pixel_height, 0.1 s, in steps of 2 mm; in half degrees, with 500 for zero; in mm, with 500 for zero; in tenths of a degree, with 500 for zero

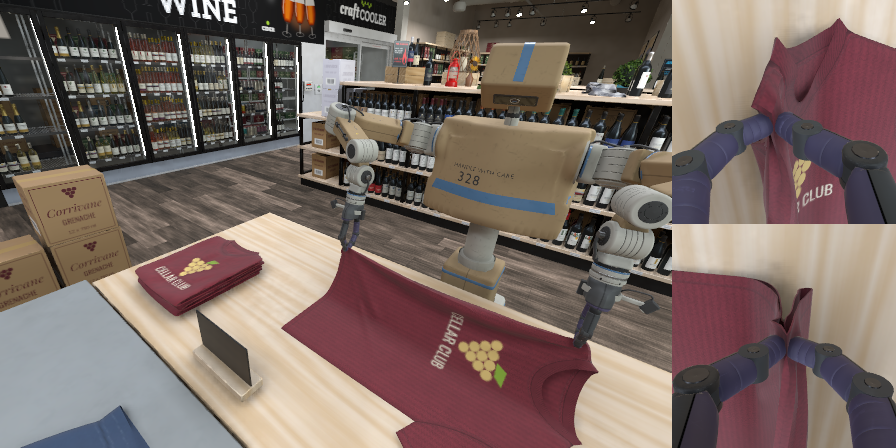R 52 511 888, -13 98 -16, 61 21 77, 0, tips 0 -6 146, 0 9 146. L 543 511 504, -13 98 -17, -60 -22 -77, 0, tips 0 2 145, 0 -14 145. Base. Camera 1469, 1 44 90, 100 -3 0

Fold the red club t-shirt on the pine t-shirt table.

R348247473500500500501t500528481i500461473 L576340473500500500500t500475482i500538477 B500500500
